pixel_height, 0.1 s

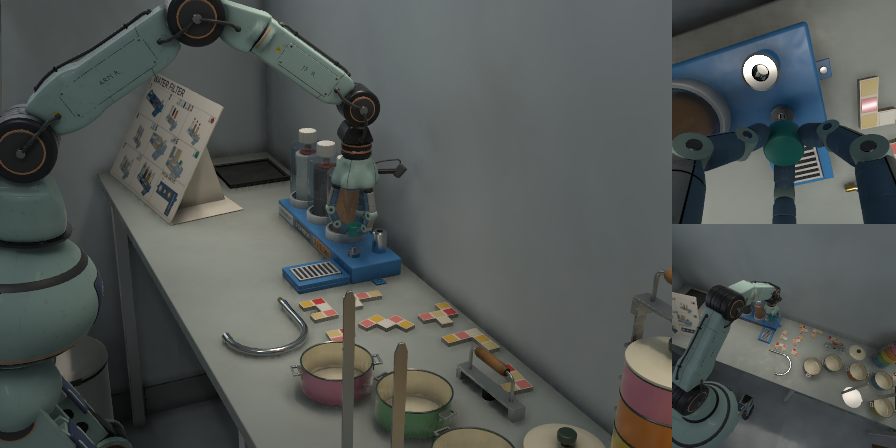R 42 671 1577, -1 100 -1, -37 -1 -93, 25, tips 0 -21 145, 18 11 145, -17 10 145. Base. Camera 777, 0 39 92, 100 -1 0

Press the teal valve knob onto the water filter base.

R353225107500500499485t500525486i469481477m530482478 B500500500
